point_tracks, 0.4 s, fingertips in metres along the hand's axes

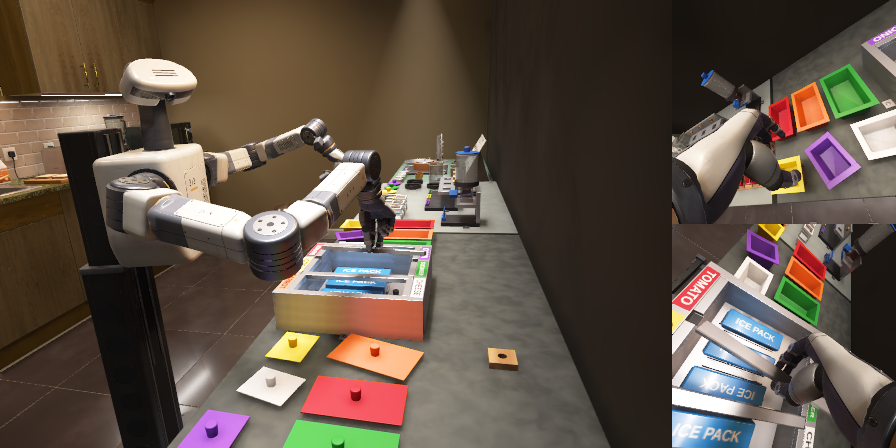R 90 57 1085, 0 100 7, 44 -6 90, 15, tips 15 32 124, 23 61 125, 5 61 125, -10 43 56, -22 42 51. L 43 -120 1469, 7 96 27, -100 6 2, 38, tips 15 -11 125, 15 -83 126, 6 -44 74, -10 -40 66, -22 -39 60. Base. Camera 1282, -6 -96 -27
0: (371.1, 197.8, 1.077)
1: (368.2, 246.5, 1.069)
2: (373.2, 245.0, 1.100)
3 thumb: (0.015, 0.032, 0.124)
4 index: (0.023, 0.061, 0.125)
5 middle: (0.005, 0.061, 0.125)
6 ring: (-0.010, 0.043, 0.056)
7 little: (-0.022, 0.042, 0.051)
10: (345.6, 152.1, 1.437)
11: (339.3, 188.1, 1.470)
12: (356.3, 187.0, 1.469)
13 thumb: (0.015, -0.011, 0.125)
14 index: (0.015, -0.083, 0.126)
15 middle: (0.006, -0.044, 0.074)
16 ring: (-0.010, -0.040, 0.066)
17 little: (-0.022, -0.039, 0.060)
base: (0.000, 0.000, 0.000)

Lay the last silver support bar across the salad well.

0: (363.6, 200.6, 1.133)
1: (363.9, 246.7, 1.128)
2: (365.5, 246.0, 1.147)
3 thumb: (0.016, 0.054, 0.116)
4 index: (0.022, 0.051, 0.121)
5 middle: (0.006, 0.051, 0.121)
7 little: (-0.021, 0.042, 0.051)
10: (345.6, 152.1, 1.437)
11: (339.3, 188.1, 1.470)
12: (356.2, 187.0, 1.469)
17 little: (-0.021, -0.039, 0.059)
